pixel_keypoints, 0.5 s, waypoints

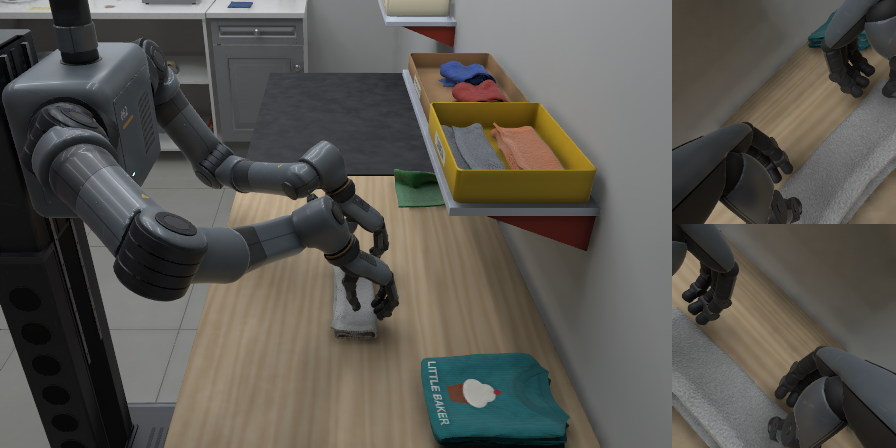R 57 154 1167, -9 86 50, 99 1 17, 22, tips 17 30 122, 25 68 124, 6 69 124, -15 70 121. L 52 67 1311, -10 85 52, -98 -18 10, 27, tips 17 -25 123, 26 -69 125, 6 -69 124, -15 -70 121. Base. Camera 782, 0 -86 -51

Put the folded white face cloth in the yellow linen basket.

R543554510522630508546631509t500494501i500502500m500500500r500500500 L536487509515554509540562508t500502500i500499500m500501500r500500500 B500500500
